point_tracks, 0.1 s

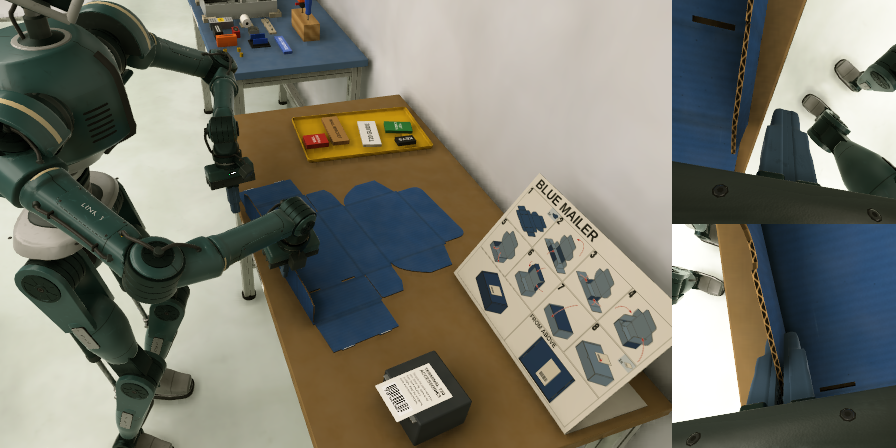R -110 104 1209, -16 57 81, 89 -27 37, 3. L -255 -42 1362, 3 85 53, -90 26 -36, 0. Base. Camera 1763, 4 -75 -66
0: (291.2, 240.3, 1.113)
1: (281.5, 270.9, 1.205)
2: (290.7, 267.8, 1.213)
10: (227.6, 163.3, 1.299)
11: (230.4, 207.3, 1.358)
12: (238.0, 205.4, 1.365)
base: (0.000, 0.000, 0.000)

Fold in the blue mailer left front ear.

0: (291.5, 240.9, 1.114)
1: (282.0, 271.4, 1.206)
2: (290.2, 268.7, 1.214)
10: (240.1, 159.8, 1.314)
11: (242.6, 204.4, 1.369)
12: (250.5, 202.4, 1.377)
